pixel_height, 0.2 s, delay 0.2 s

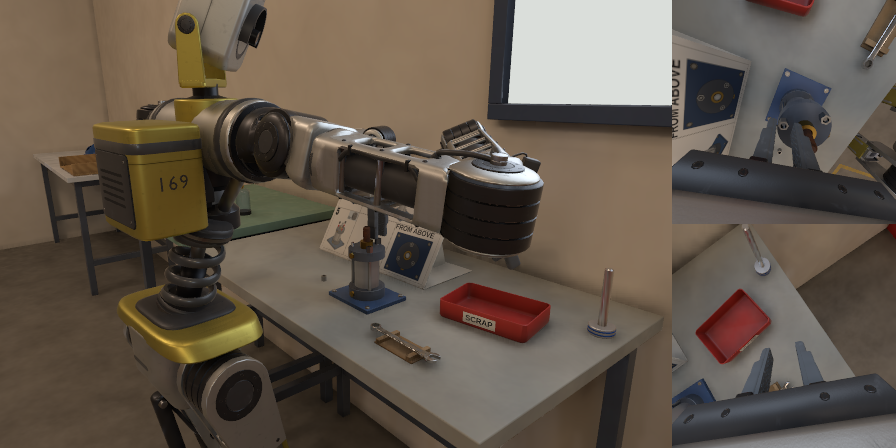R 276 275 776, 39 91 11, 28 0 -96, 32. L 91 319 1086, 0 100 0, -69 0 -72, 21. Base. Camera 473, 0 26 96, 100 2 0

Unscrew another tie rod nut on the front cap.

R503255199500500500500 L377231155500611500500
